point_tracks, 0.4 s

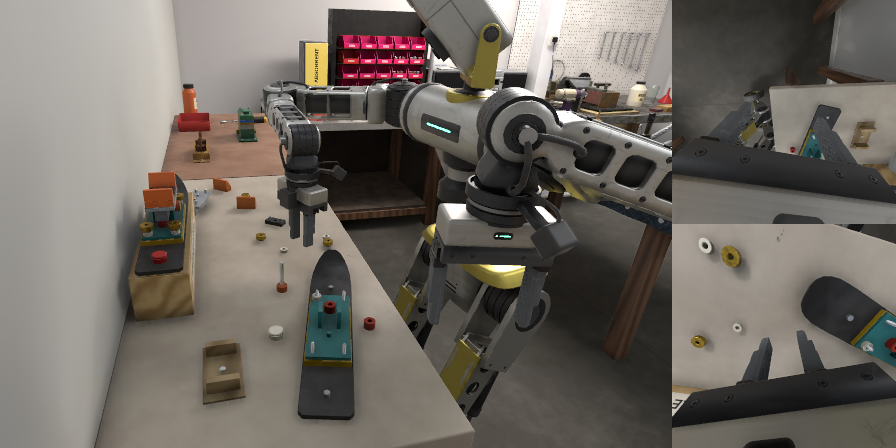R -73 27 966, -4 91 42, 65 34 -68, 36. L 158 98 506, -3 91 42, -100 -3 -1, 88. Base. Camera 514, 3 -91 -42
0: (300.9, 182.3, 0.916)
1: (292.8, 231.1, 0.985)
2: (308.5, 240.5, 0.947)
10: (497.0, 212.3, 0.455)
11: (428.9, 309.6, 0.505)
12: (525.8, 312.6, 0.506)
base: (0.000, 0.000, 0.000)

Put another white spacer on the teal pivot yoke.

0: (288.5, 166.4, 1.008)
1: (286.2, 211.0, 1.083)
2: (291.4, 220.6, 1.035)
10: (496.9, 211.8, 0.455)
11: (428.8, 309.3, 0.505)
12: (525.7, 312.3, 0.506)
